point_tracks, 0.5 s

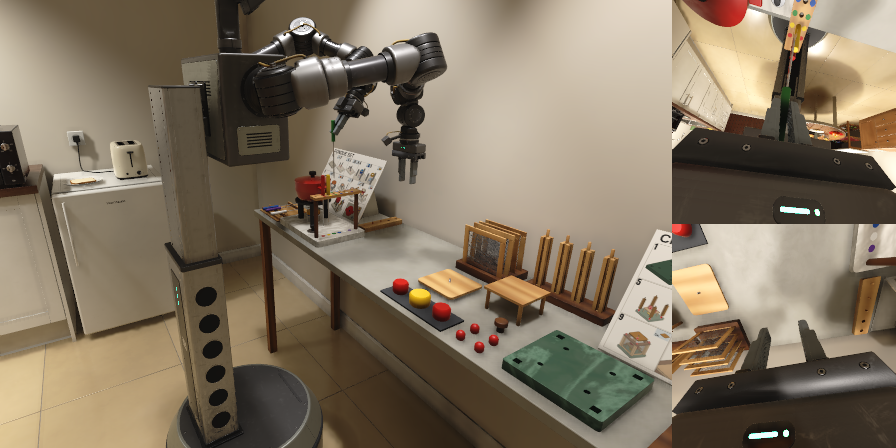R 239 -152 1372, 1 94 33, -57 -27 78, 40. L -4 -333 1460, -51 86 -3, 53 29 -80, 12. Base. Camera 587, 0 -94 -33
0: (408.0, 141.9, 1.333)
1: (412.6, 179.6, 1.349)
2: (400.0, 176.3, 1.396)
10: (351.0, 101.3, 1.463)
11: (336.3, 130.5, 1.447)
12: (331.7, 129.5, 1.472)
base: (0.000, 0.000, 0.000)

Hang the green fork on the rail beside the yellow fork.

0: (407.8, 141.8, 1.334)
1: (412.3, 179.4, 1.350)
2: (399.8, 176.2, 1.397)
10: (352.3, 115.2, 1.473)
11: (336.5, 143.6, 1.460)
12: (333.6, 142.9, 1.476)
